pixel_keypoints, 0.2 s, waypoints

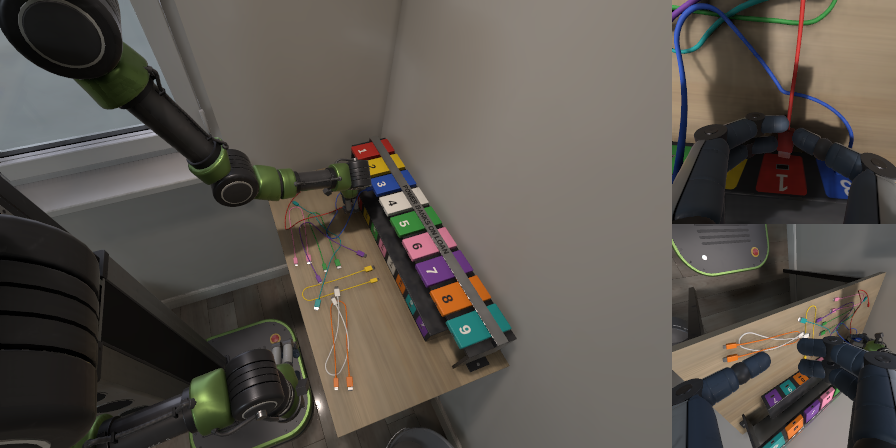R -89 299 690, 5 0 100, -27 -96 1, 25, tips 0 -21 130, 12 21 131, -12 21 131. L 39 -58 1125, 1 60 80, -32 -76 57, 8, tips 0 16 128, 12 -4 131, -12 -12 131. Base. Camera 910, 1 -58 -82

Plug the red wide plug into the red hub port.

R446750500461719500455693500t500500500i500500500m500500500 L511438500510472497511476503t500497499i500504498m500503498 B500500500
